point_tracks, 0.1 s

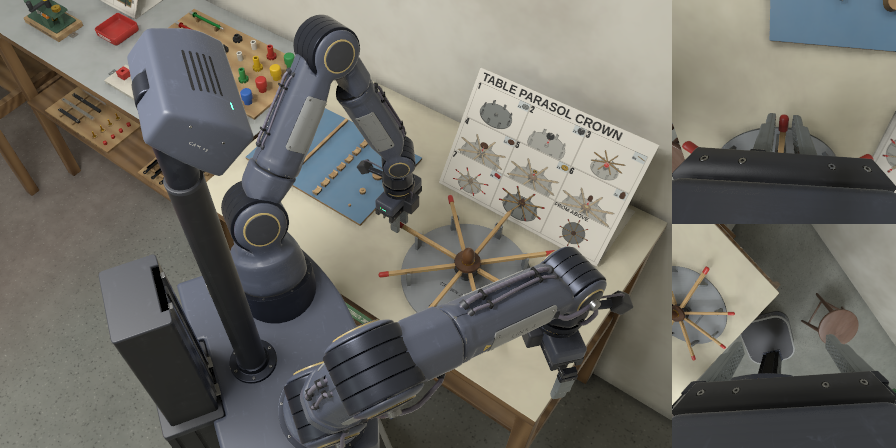R 324 207 1108, 8 60 80, 20 78 -60, 110. L 145 -3 1624, 8 60 79, 63 -65 43, 21. Base. Camera 1364, -8 -60 -80
0: (556.0, 317.9, 1.012)
1: (527.9, 319.8, 1.147)
2: (558.8, 393.9, 1.069)
10: (397.7, 187.9, 1.529)
11: (403.7, 215.8, 1.633)
12: (392.9, 227.5, 1.615)
base: (0.000, 0.000, 0.000)

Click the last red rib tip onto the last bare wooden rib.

0: (556.1, 317.9, 1.012)
1: (528.0, 319.8, 1.147)
2: (558.9, 393.8, 1.069)
10: (394.6, 182.2, 1.521)
11: (401.4, 209.9, 1.626)
12: (389.3, 223.0, 1.606)
base: (0.000, 0.000, 0.001)
